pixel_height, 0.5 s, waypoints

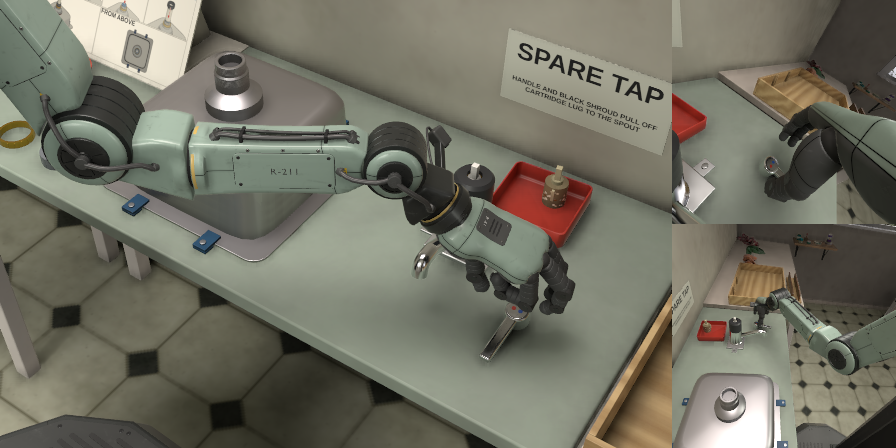R 218 904 824, 17 98 11, 90 -11 -42, 68, tips 20 12 149, 31 99 150, 8 100 150, -14 48 80. Camera 974, -1 69 72, 100 1 0

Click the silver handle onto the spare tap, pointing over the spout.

R517291061500500500494t500504500i500496500m500496500r500500500
